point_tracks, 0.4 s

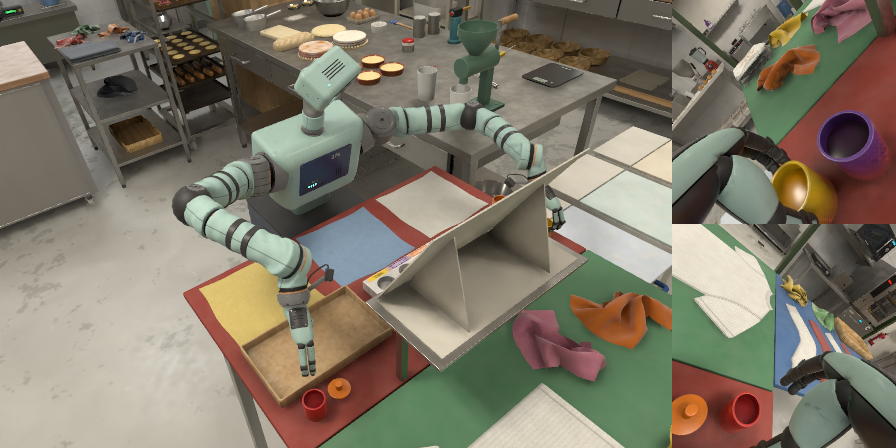R -56 267 1021, 7 78 62, 11 61 -78, 66, tips 13 1 105, 18 79 105, 4 79 105. L 606 -1 1449, 8 78 62, -59 -46 66, 44, tips 13 -8 105, 20 -64 105, 5 -64 105. Base. Camera 1828, -7 -78 -62
0: (300.7, 314.6, 0.946)
1: (306.2, 337.2, 1.054)
2: (309.1, 371.5, 0.987)
3: (0.013, 0.001, 0.105)
4: (0.018, 0.079, 0.105)
5: (0.004, 0.079, 0.105)
10: (552.1, 188.3, 1.374)
11: (534.8, 217.5, 1.470)
12: (553.8, 227.7, 1.428)
13: (0.013, -0.008, 0.105)
14: (0.020, -0.064, 0.105)
15: (0.005, -0.064, 0.105)
base: (0.000, 0.000, 0.000)

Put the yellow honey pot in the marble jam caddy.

0: (300.8, 314.6, 0.946)
1: (306.2, 337.1, 1.054)
2: (309.1, 371.5, 0.987)
3: (0.013, 0.001, 0.104)
5: (0.004, 0.078, 0.105)
10: (553.4, 183.6, 1.364)
11: (538.0, 214.4, 1.454)
12: (552.7, 222.2, 1.422)
13: (0.014, -0.026, 0.103)
14: (0.019, -0.055, 0.104)
15: (0.005, -0.055, 0.103)
